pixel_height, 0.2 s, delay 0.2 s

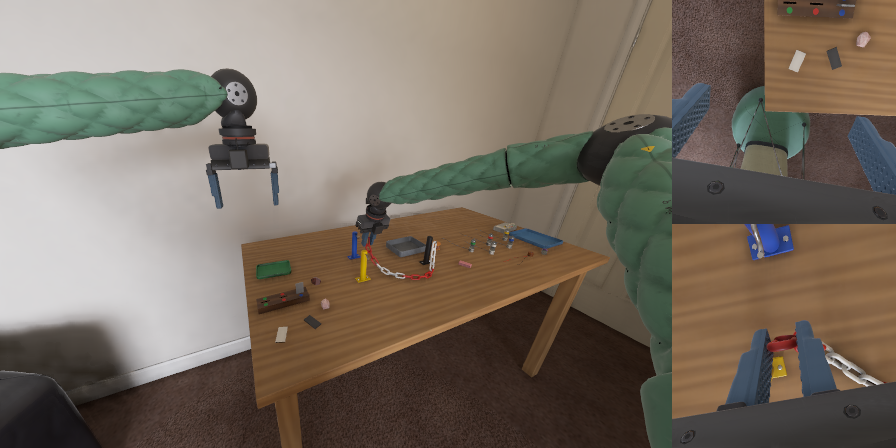R 120 398 788, -12 95 28, 92 0 39, 20. L -198 151 503, 0 100 0, 98 0 21, 110. Camera 518, 0 38 92, 100 0 0

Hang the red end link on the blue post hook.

R360239113501500500480 L247200367500500500500
